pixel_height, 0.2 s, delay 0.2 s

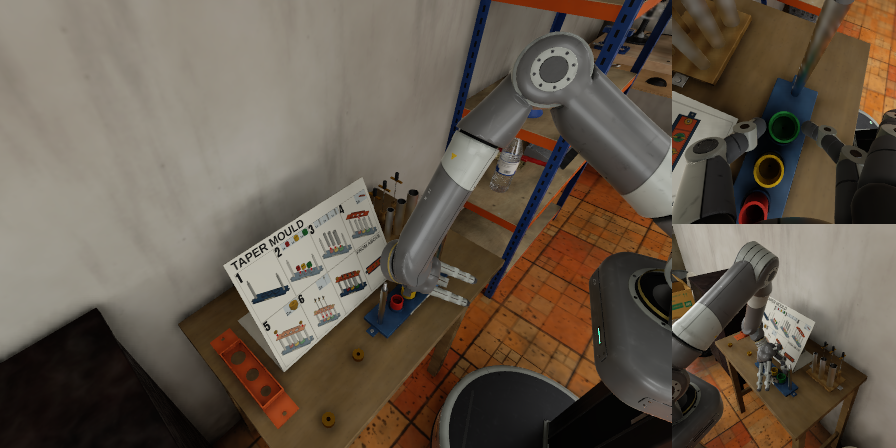R 225 771 597, 32 80 50, 88 -6 -47, 48, tips 0 -37 176, 30 125 157, 0 34 178, -30 124 157. Base. Camera 822, -1 69 72, 100 1 0

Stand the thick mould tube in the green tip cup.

R424258115500492500496t500502500i500501499m500498500r500501499
